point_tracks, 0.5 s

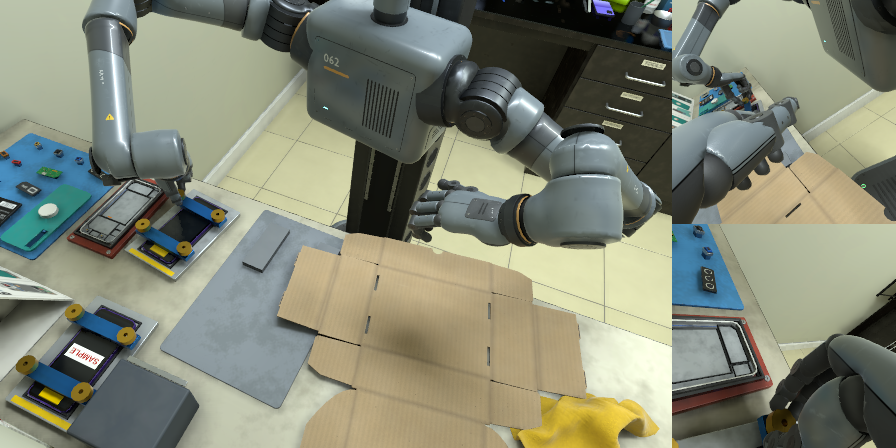R -329 -64 868, -5 63 78, -29 -75 59, 17, tips 15 29 123, 25 61 124, 6 64 124, -13 40 60. L 183 15 666, -3 44 90, 87 45 -19, 0, tips 67 -95 79, 27 -81 105, 6 -85 111, -16 -79 106. Camera 1516, 5 -64 -77
0: (159.4, 147.3, 0.775)
1: (175.7, 198.6, 0.858)
2: (174.5, 185.8, 0.879)
3: (0.015, 0.029, 0.123)
4: (0.025, 0.061, 0.124)
5: (0.006, 0.064, 0.124)
6: (-0.013, 0.040, 0.060)
10: (476.3, 194.3, 0.559)
11: (457.0, 235.5, 0.664)
12: (445.3, 229.8, 0.668)
13: (0.067, -0.095, 0.079)
14: (0.027, -0.081, 0.105)
15: (0.006, -0.085, 0.111)
16: (-0.016, -0.079, 0.106)

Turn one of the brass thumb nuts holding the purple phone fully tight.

0: (159.6, 147.1, 0.776)
1: (175.1, 195.7, 0.862)
2: (175.8, 188.2, 0.876)
3: (0.020, 0.054, 0.114)
4: (0.024, 0.051, 0.120)
5: (0.006, 0.050, 0.118)
6: (-0.013, 0.041, 0.058)
10: (476.5, 194.2, 0.559)
11: (457.2, 235.5, 0.664)
12: (445.5, 229.7, 0.668)
14: (0.028, -0.081, 0.105)
16: (-0.016, -0.079, 0.105)
